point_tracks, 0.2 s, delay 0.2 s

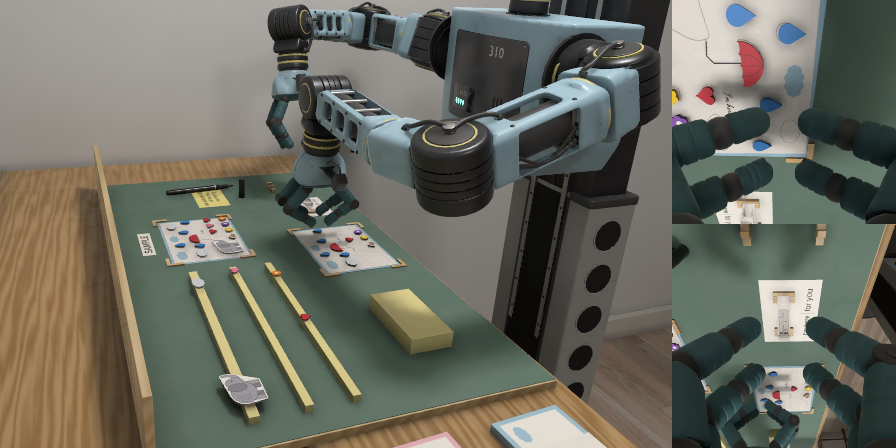R -76 -163 1248, 5 99 14, 93 -10 37, 28, tips 19 -22 131, 19 22 131, -19 22 131, -19 -22 131. L -35 1 1077, -8 89 45, -92 10 -38, 14, tips 19 15 109, 19 -15 109, -19 -14 109, -19 15 109. Base. Camera 451, 5 -93 -37
0: (292.6, 77.0, 1.231)
1: (284.6, 140.4, 1.239)
2: (307.9, 139.1, 1.257)
3: (0.019, -0.022, 0.131)
4: (0.019, 0.022, 0.131)
5: (-0.019, 0.022, 0.131)
6: (-0.019, -0.022, 0.131)
10: (319.5, 157.4, 1.023)
11: (304.7, 224.9, 1.071)
12: (323.7, 222.8, 1.084)
13: (0.019, 0.015, 0.109)
14: (0.019, -0.015, 0.109)
15: (-0.019, -0.014, 0.109)
16: (-0.019, 0.015, 0.109)
base: (0.000, 0.000, 0.000)

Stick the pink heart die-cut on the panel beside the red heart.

0: (292.6, 77.1, 1.231)
1: (284.6, 140.4, 1.240)
2: (307.9, 139.1, 1.257)
3: (0.019, -0.023, 0.132)
10: (253.7, 173.3, 0.932)
11: (241.0, 247.1, 0.978)
12: (262.6, 244.7, 0.990)
15: (-0.019, -0.015, 0.109)
